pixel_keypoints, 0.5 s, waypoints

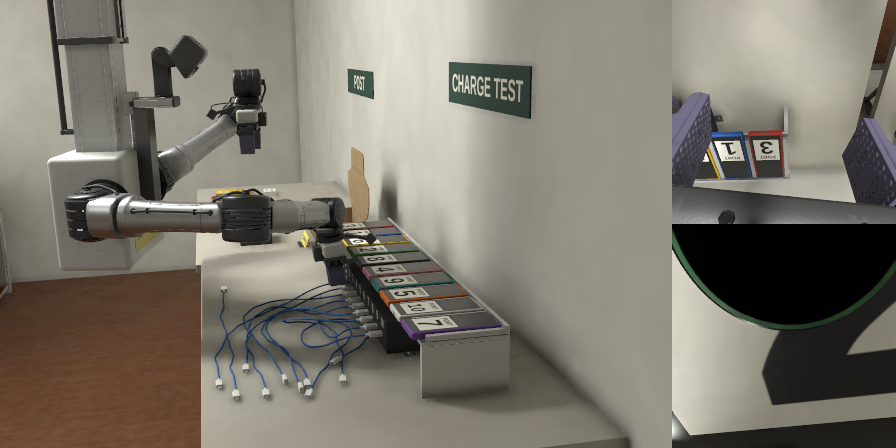R 1 137 1916, 13 96 25, 17 23 -96, 16. L -233 -210 2097, 3 97 23, 5 -23 97, 94. Base. Camera 613, -3 -97 -23

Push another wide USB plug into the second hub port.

R500512502506578498508582505 L412318500 B500500500
